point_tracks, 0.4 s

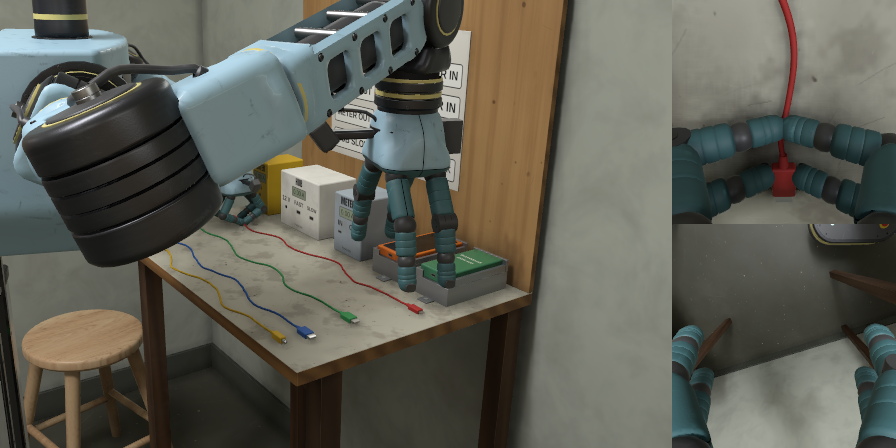R 60 24 684, -3 95 32, -29 -31 90, 112, tips 19 -66 131, 19 66 131, -19 66 131, -19 -66 131. L -219 8 1636, 1 96 28, -81 17 -56, 0, tips 19 5 108, 19 -7 108, -19 -14 106, -19 13 106. Base. Camera 520, 2 -95 -32
0: (405.6, 122.5, 0.646)
1: (426.6, 273.9, 0.624)
2: (374.5, 226.2, 0.744)
3: (0.019, -0.066, 0.131)
4: (0.019, 0.066, 0.131)
5: (-0.019, 0.066, 0.131)
6: (-0.019, -0.066, 0.131)
10: (236.1, 174.8, 1.602)
11: (234.6, 227.2, 1.631)
12: (242.4, 225.7, 1.642)
13: (0.019, 0.005, 0.108)
14: (0.019, -0.007, 0.108)
15: (-0.019, -0.014, 0.106)
16: (-0.019, 0.013, 0.106)
base: (0.000, 0.000, 0.000)

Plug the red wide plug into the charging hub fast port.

0: (405.3, 121.4, 0.648)
1: (426.3, 272.2, 0.626)
2: (374.5, 225.0, 0.745)
10: (236.0, 163.0, 1.593)
11: (234.1, 216.0, 1.620)
12: (242.1, 214.8, 1.631)
13: (0.019, -0.005, 0.099)
14: (0.019, 0.010, 0.093)
15: (-0.019, 0.002, 0.095)
16: (-0.019, -0.002, 0.095)
